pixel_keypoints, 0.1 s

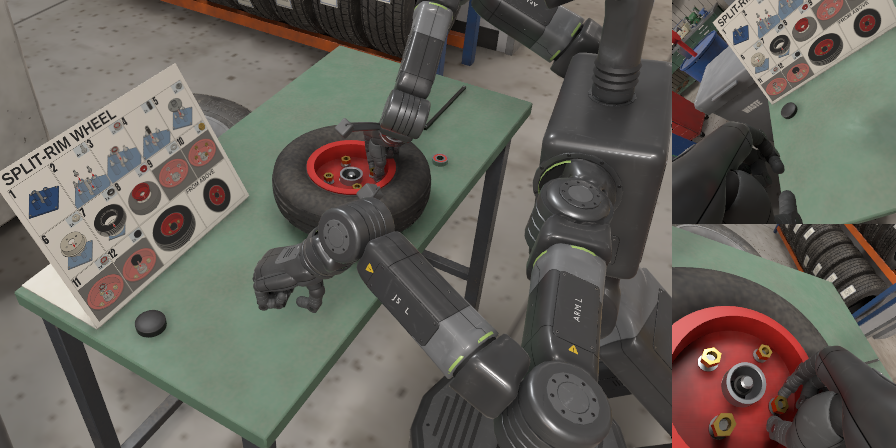R 78 -104 1413, 0 75 66, -22 -65 73, 9, tips 16 32 124, 16 68 126, 6 44 74, -10 40 66, -21 39 60. L -66 117 1034, 0 75 66, 92 26 -29, 9, tips 18 -30 106, 18 -65 108, 6 -43 74, -10 -40 66, -21 -39 59. Base. Camera 940, 0 -75 -66

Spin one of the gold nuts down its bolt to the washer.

R545338507544420508540410505t499498501i499493499m500500500l500500500 L451528499464624499444614500t500500500i500501500m500500500r500500499l500500499 B500500500
